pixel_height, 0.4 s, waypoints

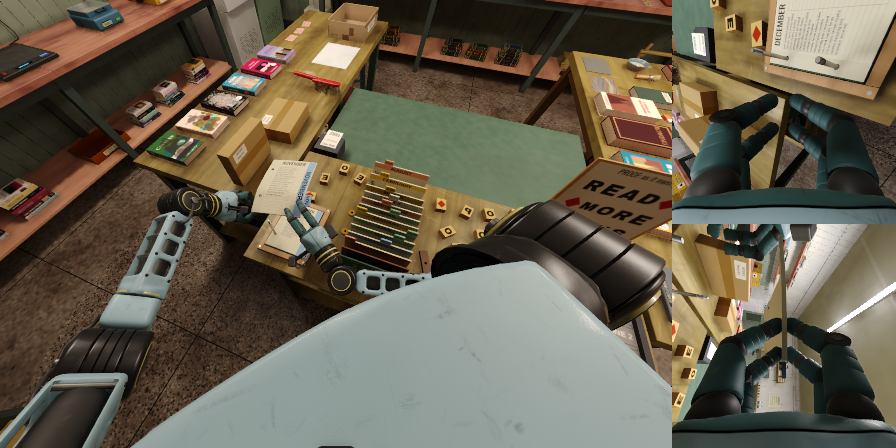R -107 491 327, -57 -15 81, -13 -96 -27, 0, tips 19 -6 130, 19 7 130, -19 6 130, -19 -7 130. L -274 590 402, 33 80 51, -14 57 -81, 11, tips 19 13 131, 19 -14 131, -19 -14 131, -19 14 131. Base. Head -30 60. Camera 739, 0 87 50, 100 0 0

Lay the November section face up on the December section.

R291233147487516531500t500527483i500460465m500461466r500538467 L248206148500500500501t500500500i500500500m500500500r500500500 B500500500
